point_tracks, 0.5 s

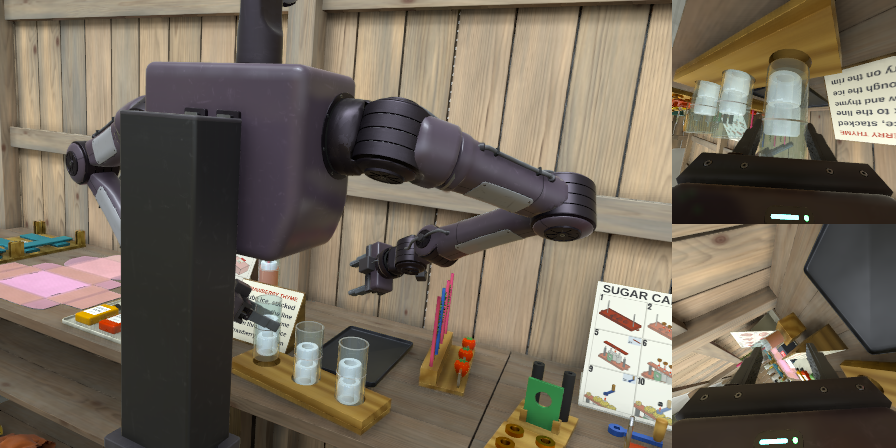R 46 132 1259, -55 31 77, -6 91 -41, 62. L -148 213 1150, 77 49 40, -35 -21 92, 59. Base. Camera 570, 7 -98 -19
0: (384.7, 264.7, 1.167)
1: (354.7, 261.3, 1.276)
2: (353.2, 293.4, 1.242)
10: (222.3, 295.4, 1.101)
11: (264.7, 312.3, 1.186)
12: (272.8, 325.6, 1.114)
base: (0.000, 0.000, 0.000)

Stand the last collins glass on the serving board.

0: (384.7, 264.8, 1.166)
1: (354.7, 261.3, 1.276)
2: (353.3, 293.5, 1.242)
10: (223.7, 302.3, 1.107)
11: (266.4, 319.5, 1.187)
12: (273.4, 331.2, 1.125)
